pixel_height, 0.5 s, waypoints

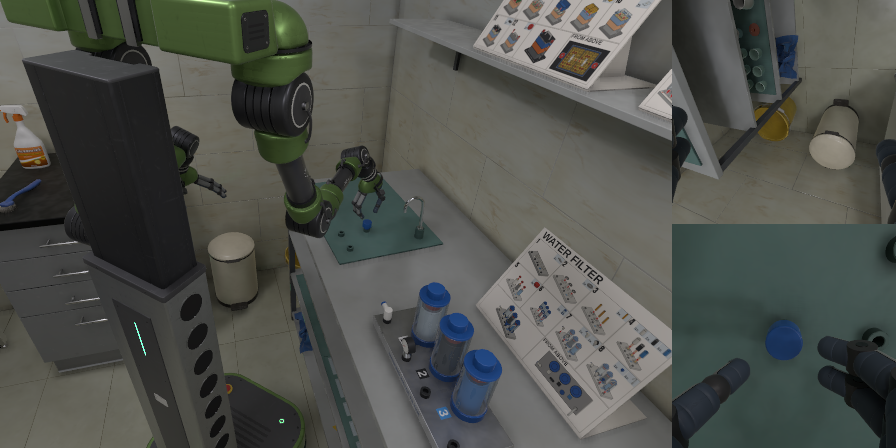R 145 789 1258, 0 100 0, -87 0 -50, 47, tips 0 -33 145, 12 32 147, -12 31 147. L -420 717 1186, 34 90 27, -92 37 -7, 126, tips 0 75 145, 12 -74 147, -12 -74 147. Base. Camera 883, 2 56 83, 100 -4 0

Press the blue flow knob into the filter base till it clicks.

R366221047500501500499t500501500i500500500m500499500 L202199166 B500500500
